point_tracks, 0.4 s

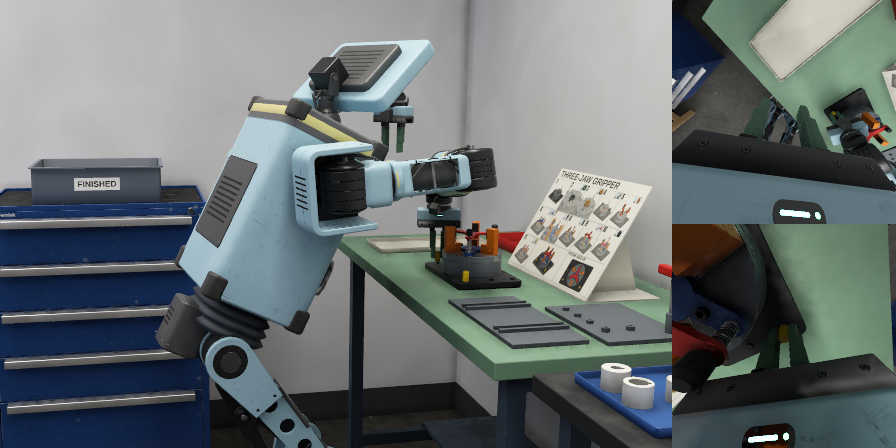R 271 78 2207, 0 99 16, -100 -1 3, 14. L 164 -221 2407, -1 99 17, 77 12 -62, 38. Base. Camera 487, 1 -99 -17
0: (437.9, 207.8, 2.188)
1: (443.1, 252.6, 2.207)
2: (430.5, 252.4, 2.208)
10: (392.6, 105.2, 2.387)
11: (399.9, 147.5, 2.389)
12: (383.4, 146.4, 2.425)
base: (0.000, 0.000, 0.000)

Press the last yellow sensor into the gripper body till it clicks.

0: (437.9, 210.9, 2.189)
1: (441.7, 255.5, 2.208)
2: (431.7, 255.4, 2.209)
10: (392.6, 105.2, 2.387)
11: (399.9, 147.6, 2.389)
12: (383.4, 146.4, 2.425)
